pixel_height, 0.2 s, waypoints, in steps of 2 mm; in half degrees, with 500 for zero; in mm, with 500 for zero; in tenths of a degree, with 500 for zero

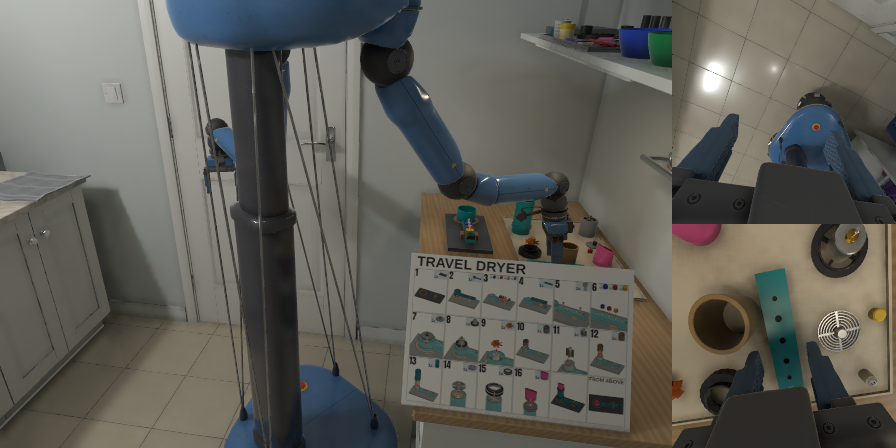R 640 676 1238, 17 98 -3, -18 0 -98, 48. L -415 619 1651, 0 100 0, 100 0 9, 94. Base. Camera 1547, 0 42 91, 100 0 0

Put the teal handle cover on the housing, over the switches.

R552259429500501500500 L223188464 B500500500
